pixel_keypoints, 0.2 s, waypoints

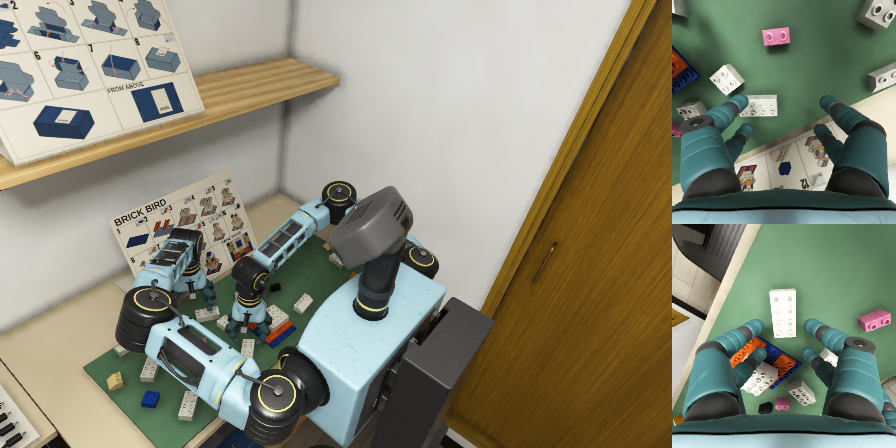R -231 293 1170, -14 79 59, -99 -11 -9, 41, tips 18 -29 131, 19 29 131, -19 28 131, -19 -29 131. L -393 220 1195, -14 80 59, -92 11 -37, 74, tips 19 45 131, 19 -45 131, -19 -44 131, -19 44 131. Base. Camera 1027, 14 -79 -59

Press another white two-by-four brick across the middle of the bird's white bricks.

R412627493422673494401671493t500500500i500500500m500500500r500500500 L353571500339623502372615499i500501500m500500500r500500499
